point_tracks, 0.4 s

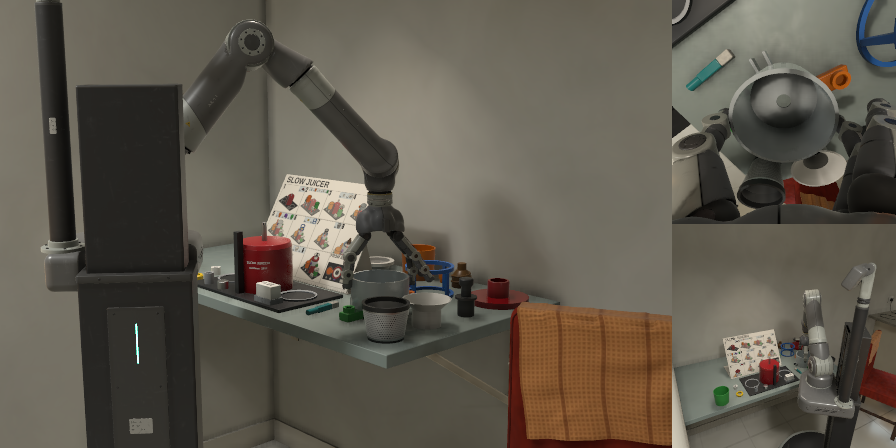R 104 127 2092, 1 99 17, 98 -5 20, 131, tips 0 -79 177, 30 112 167, 0 76 179, -30 112 167. Base. Camera 1317, -1 -98 -17
0: (378.9, 226.9, 2.072)
1: (347.9, 278.7, 2.077)
2: (409.8, 275.0, 2.107)
3: (0.000, -0.079, 0.177)
4: (0.030, 0.112, 0.167)
5: (0.000, 0.076, 0.179)
6: (-0.030, 0.112, 0.167)
base: (0.000, 0.000, 0.000)

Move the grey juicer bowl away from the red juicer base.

0: (378.9, 224.2, 2.070)
1: (351.0, 275.9, 2.077)
2: (407.0, 272.5, 2.105)
3: (0.000, -0.051, 0.180)
4: (0.030, 0.100, 0.174)
5: (0.000, 0.032, 0.179)
6: (-0.030, 0.099, 0.175)
